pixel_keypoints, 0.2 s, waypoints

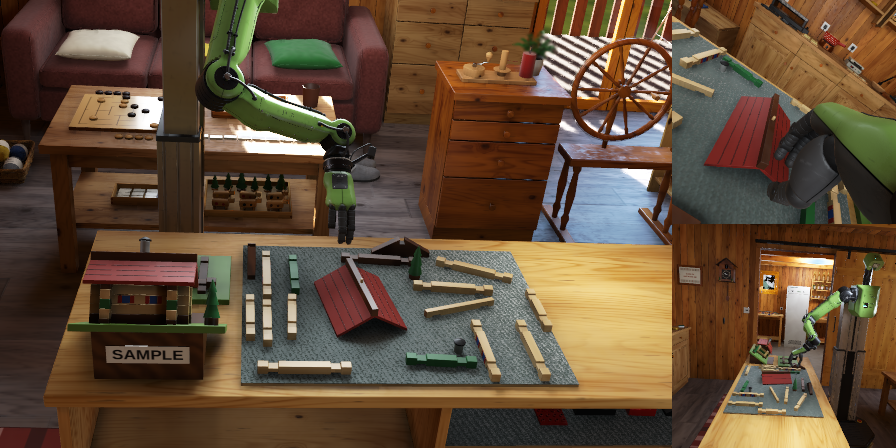R 18 23 1854, -4 92 39, 8 39 -92, 26, tips 15 26 124, 24 68 126, 6 67 125, -10 40 66. Base. Camera 1036, 8 -87 -49

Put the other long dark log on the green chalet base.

R509439500506509498507519501t500500500i500500499m500500500r500500499
